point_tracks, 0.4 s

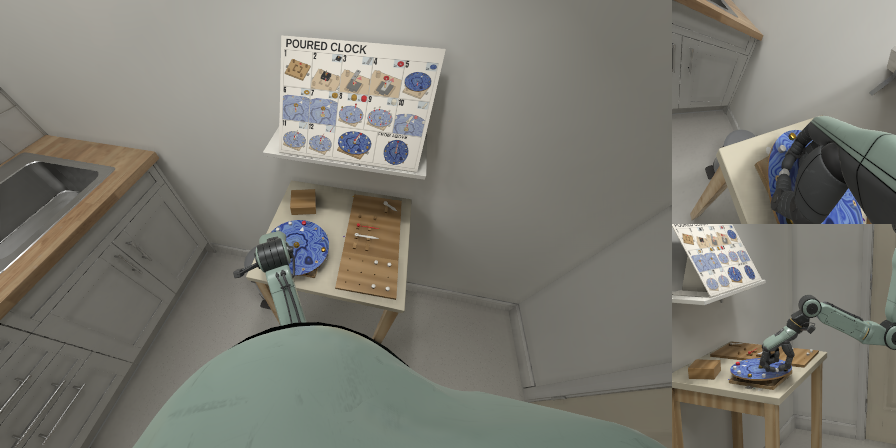R -203 125 870, 0 61 80, -29 -76 58, 1, tips 22 41 128, 24 69 130, 8 53 78, -14 51 69. Base. Head -17 53. Camera 822, 0 -61 -80
0: (266.6, 240.7, 0.775)
1: (274.6, 263.2, 0.864)
2: (273.6, 258.0, 0.876)
3: (0.022, 0.041, 0.128)
4: (0.024, 0.069, 0.130)
5: (0.008, 0.053, 0.078)
6: (-0.014, 0.051, 0.069)
base: (0.000, 0.000, 0.000)
head: (-0.300, 0.920)

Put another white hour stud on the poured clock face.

0: (267.8, 242.9, 0.783)
1: (275.6, 265.0, 0.872)
2: (274.7, 259.8, 0.884)
3: (0.023, 0.043, 0.127)
4: (0.025, 0.066, 0.129)
head: (-0.298, 0.920)
